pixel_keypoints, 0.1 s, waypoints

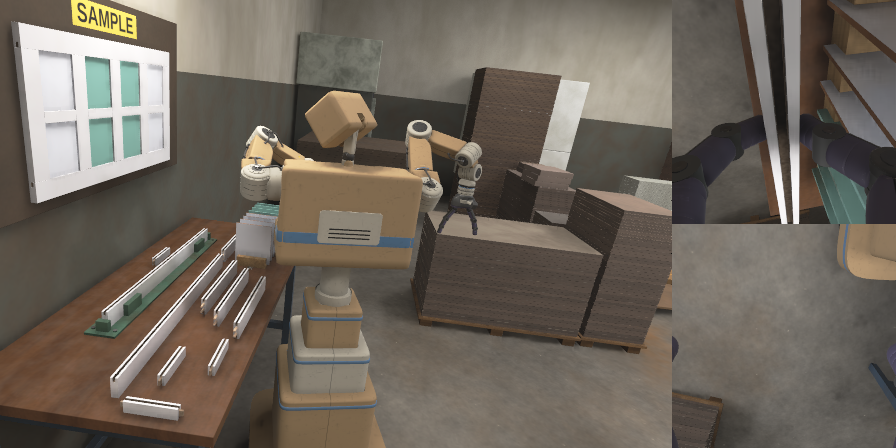R 472 26 1648, -11 95 30, -98 -5 -19, 126, tips 0 -74 146, 0 74 147. L -189 35 1801, -25 80 55, -96 -29 -2, 11, tips 0 13 145, 0 -15 146. Base. Camera 1453, 11 -95 -30

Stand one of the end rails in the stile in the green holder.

R626464500637510500602507500 L461474504453508499458510499t500471483i500544469 B500500499
